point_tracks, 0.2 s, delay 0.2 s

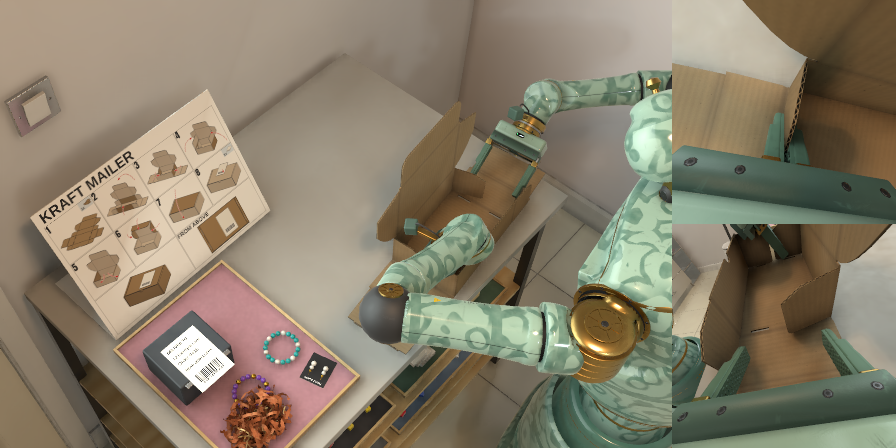R 344 -92 1837, -51 86 -1, -81 -48 35, 91. L 156 86 1721, -40 28 88, 58 -66 47, 3. Base. Camera 1463, 0 -59 -81
0: (523.4, 132.0, 1.838)
1: (517.8, 192.0, 1.818)
2: (472.7, 168.3, 1.856)
10: (442.8, 250.6, 1.616)
11: (415.7, 261.7, 1.726)
12: (409.6, 269.4, 1.716)
base: (0.000, 0.000, 0.000)

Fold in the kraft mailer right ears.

0: (539.5, 125.2, 1.840)
1: (542.5, 185.8, 1.806)
2: (488.3, 164.3, 1.865)
10: (442.6, 253.0, 1.620)
11: (414.7, 263.9, 1.730)
12: (409.4, 270.7, 1.720)
